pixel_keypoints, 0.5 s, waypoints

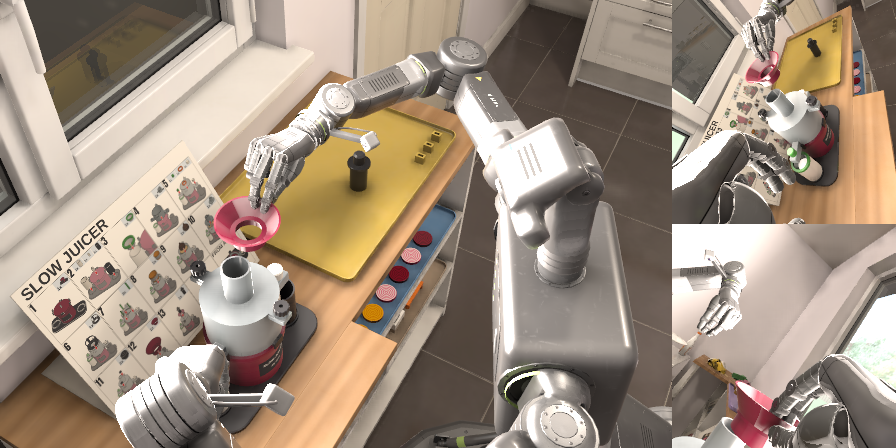R -117 -32 1154, -44 90 1, -34 -15 -93, 0, tips 15 40 124, 24 51 125, 7 53 124, -10 43 56, -22 42 51. L -148 225 883, 0 67 74, 7 74 -67, 32, tips 15 -23 124, 24 -70 125, 6 -70 125, -10 -40 66, -22 -39 59. Base. Camera 1957, 0 -68 -74

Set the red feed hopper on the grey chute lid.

R443396477414503475408500474t503517493i497492496m499493496r500500500l500500500 L365696500377806498379743501t500500500i500500500r500500500l501500499 B500500500
